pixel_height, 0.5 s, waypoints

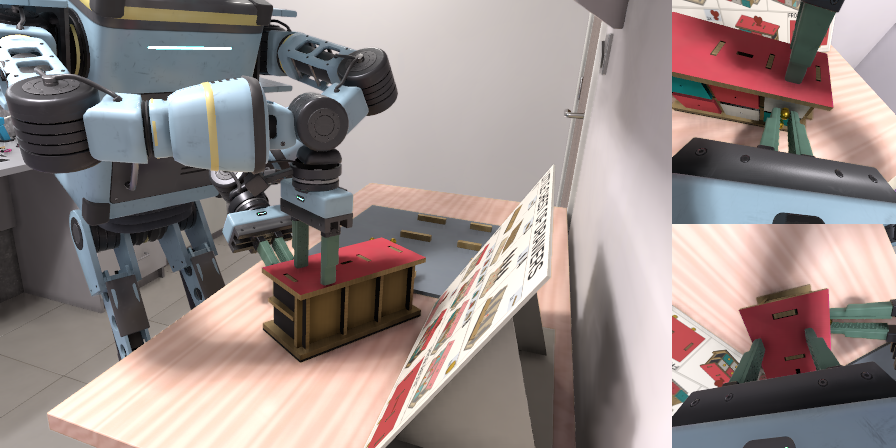R -22 309 690, 0 100 0, -60 0 80, 58. L -68 349 752, 50 54 -67, -80 0 -60, 12. Base. Camera 426, 1 33 94, 100 -3 0

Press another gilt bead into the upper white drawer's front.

R312273106500500501499 L288275075500500500488 B500500500
